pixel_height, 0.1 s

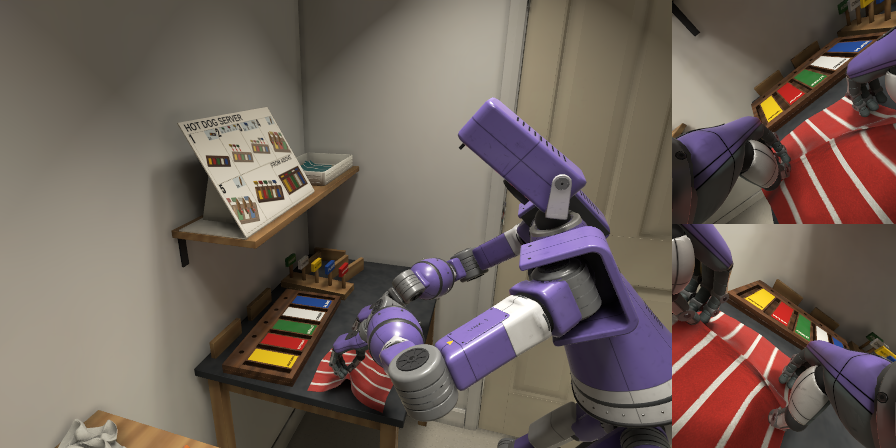R 86 757 1062, 0 100 0, -93 1 37, 40, tips 15 19 124, 21 74 126, 4 74 125, -13 75 122. L 24 735 914, 1 100 0, 93 -1 -37, 0, tips 18 -51 119, 21 -65 124, 4 -58 123, -13 -61 122. Base. Camera 792, -1 34 94, 100 2 0

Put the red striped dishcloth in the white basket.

R370341034501500500499t500500500i500500500m500499500r500500500 L350369057t500496498i500506499m500502499r500499500 B500500500
